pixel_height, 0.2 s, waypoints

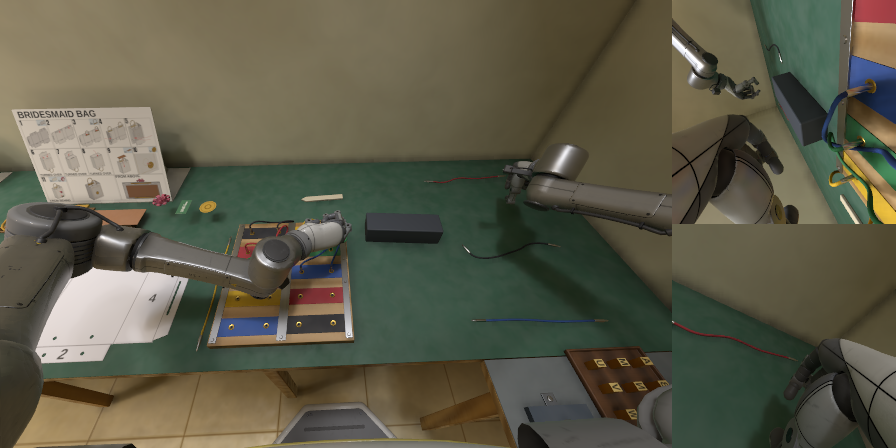R 524 534 592, 4 100 7, 37 -8 93, 20, tips 16 25 122, 17 76 124, 7 47 80, -11 43 71. L -24 508 455, -5 39 92, -100 0 -6, 23, tips 15 -24 122, 17 -78 123, 7 -47 80, -11 -44 71. Base. Head -2 49. Camera 628, 0 75 66, 100 0 0

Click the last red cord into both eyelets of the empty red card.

R488184095503499499501t500501500i500500500m500500500r500501500 L334221122501503500501t500500500i500500500m500500499r500500500 B500500500
